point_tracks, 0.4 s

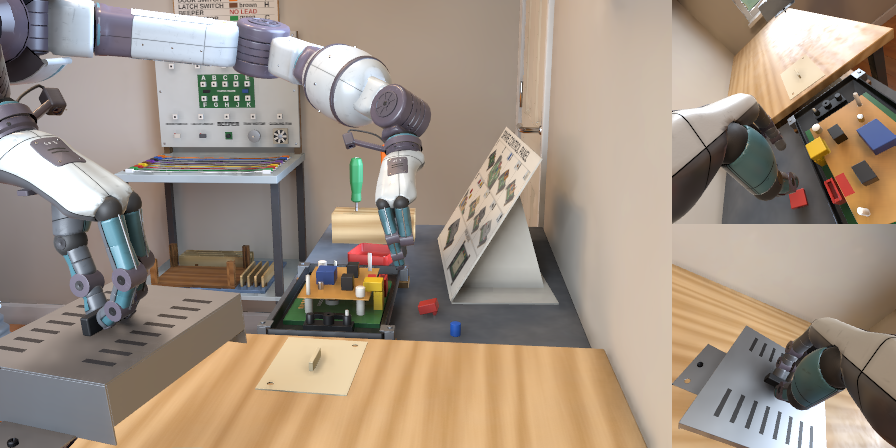R -218 73 711, 9 97 23, 87 4 -50, 4, tips 22 48 153, 35 71 154, 9 73 154. L 108 48 1280, 13 96 23, 13 -24 96, 24, tips 22 -28 153, 22 -89 155, 8 -54 92. Base. Camera 448, -2 -97 -25
0: (82.4, 175.6, 0.684)
1: (94.4, 300.0, 0.717)
2: (112.6, 302.3, 0.706)
3: (0.022, 0.048, 0.153)
4: (0.035, 0.071, 0.154)
5: (0.009, 0.073, 0.154)
10: (390.8, 181.9, 1.253)
11: (399.5, 247.7, 1.301)
12: (398.4, 255.0, 1.259)
13: (0.022, -0.028, 0.153)
14: (0.022, -0.089, 0.155)
15: (0.008, -0.054, 0.092)
base: (0.000, 0.000, 0.000)

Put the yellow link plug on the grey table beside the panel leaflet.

0: (82.6, 175.1, 0.684)
1: (95.9, 299.7, 0.717)
2: (111.2, 301.6, 0.707)
3: (0.027, 0.076, 0.141)
4: (0.030, 0.053, 0.146)
5: (0.008, 0.061, 0.149)
10: (379.0, 187.1, 1.243)
11: (381.1, 253.3, 1.294)
12: (378.6, 260.9, 1.252)
13: (0.021, -0.028, 0.153)
15: (0.008, -0.055, 0.092)
